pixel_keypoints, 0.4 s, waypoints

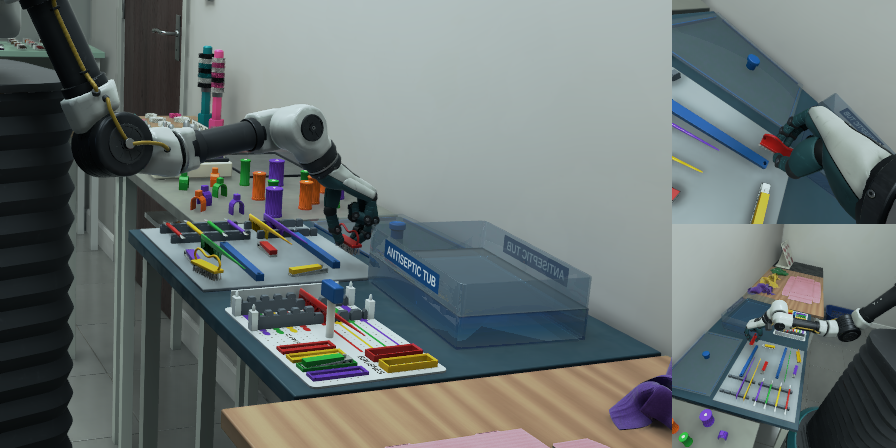R 20 22 1919, -4 97 25, 90 -7 43, 15, tips 15 32 124, 24 62 125, 6 63 125, -10 41 61, -21 40 54. Base. Camera 542, 6 -97 -24

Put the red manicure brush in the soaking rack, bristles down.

R500397443494506448506504442t501512496i499494498m499495497r500501496l500500498 B501500499
